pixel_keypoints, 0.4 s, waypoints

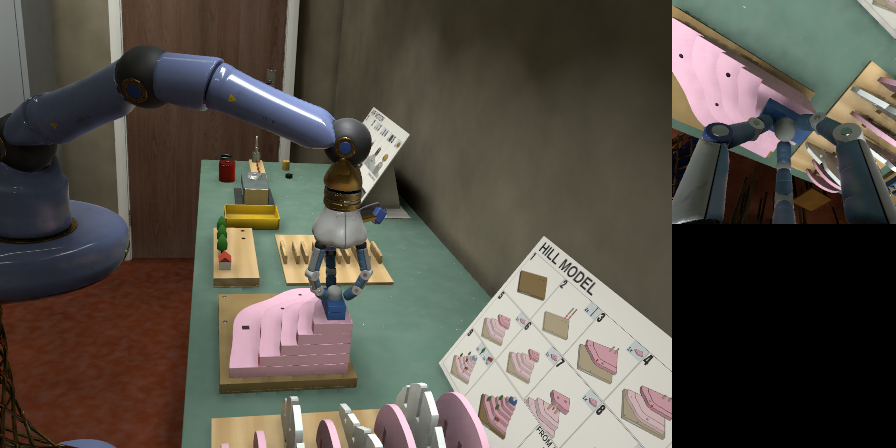R -3 109 973, -8 93 37, 20 37 -91, 31, tips 0 -23 146, 21 12 147, -20 11 146. Base. Camera 617, 9 -93 -36

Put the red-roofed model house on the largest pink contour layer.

R503486496494574499501597493t500497500i503501500m496502500
